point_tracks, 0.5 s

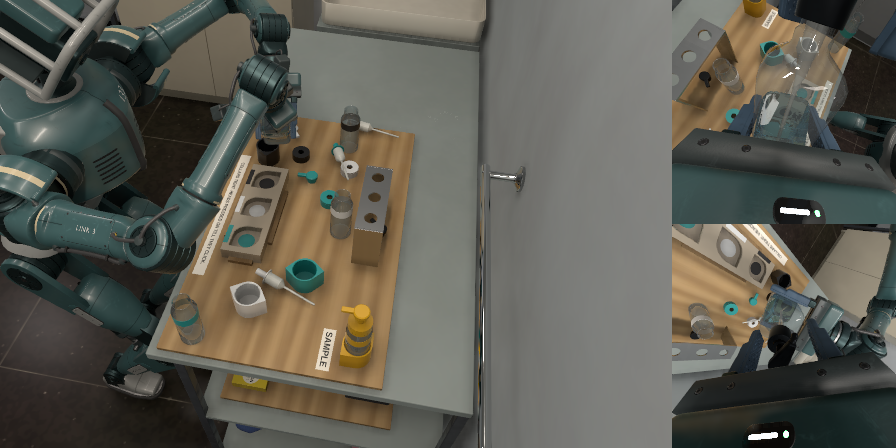R -125 -216 1037, -7 2 100, -61 -79 -3, 62. L -126 -190 1137, 2 99 16, -100 4 -8, 61. Base. Camera 1004, 3 -63 -78
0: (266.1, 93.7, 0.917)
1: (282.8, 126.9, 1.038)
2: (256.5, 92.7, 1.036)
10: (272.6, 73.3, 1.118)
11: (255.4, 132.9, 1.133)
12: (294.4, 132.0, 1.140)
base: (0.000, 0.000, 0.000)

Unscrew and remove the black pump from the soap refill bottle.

0: (265.9, 93.7, 0.917)
1: (285.5, 130.9, 1.038)
2: (253.6, 89.1, 1.036)
10: (272.3, 72.7, 1.117)
11: (257.5, 132.3, 1.133)
12: (291.8, 131.4, 1.139)
